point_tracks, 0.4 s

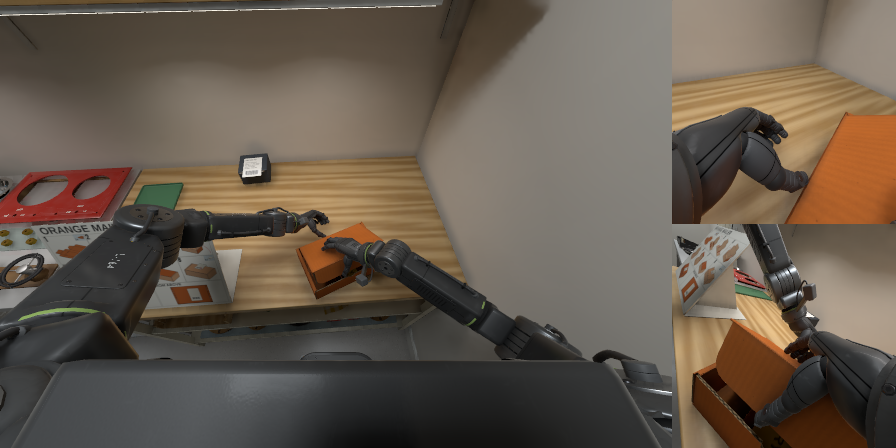R -3 109 668, -38 55 74, -63 -75 23, 81, tips 14 -8 104, 18 89 104, 4 91 104, -11 91 102, -24 86 87. L -41 15 788, 65 54 53, -13 77 -62, 52, tips 16 -7 104, 18 -72 105, 3 -71 105, -10 -73 102, -23 -74 91. Base. Head 0 56. Camera 1589, 0 -56 -83
0: (351.6, 239.7, 0.579)
1: (344.7, 273.0, 0.657)
2: (323.7, 246.6, 0.680)
3: (0.014, -0.008, 0.104)
4: (0.018, 0.089, 0.104)
5: (0.004, 0.091, 0.104)
6: (-0.011, 0.091, 0.102)
7: (-0.024, 0.086, 0.087)
10: (298.3, 207.6, 0.725)
11: (321.7, 235.6, 0.766)
12: (325.1, 219.6, 0.811)
13: (0.016, -0.007, 0.104)
14: (0.018, -0.072, 0.105)
15: (0.003, -0.071, 0.105)
16: (-0.010, -0.073, 0.102)
17: (-0.023, -0.074, 0.091)
base: (0.000, 0.000, 0.000)
head: (0.002, 0.977)

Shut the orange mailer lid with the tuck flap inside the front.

0: (352.8, 243.0, 0.575)
1: (344.9, 272.8, 0.660)
2: (325.3, 248.4, 0.677)
3: (0.011, 0.001, 0.106)
4: (0.018, 0.083, 0.106)
5: (0.004, 0.084, 0.106)
6: (-0.011, 0.089, 0.102)
7: (-0.024, 0.082, 0.089)
10: (298.3, 207.8, 0.725)
11: (321.7, 236.0, 0.765)
12: (325.2, 219.5, 0.811)
13: (0.014, -0.005, 0.104)
15: (0.003, -0.072, 0.105)
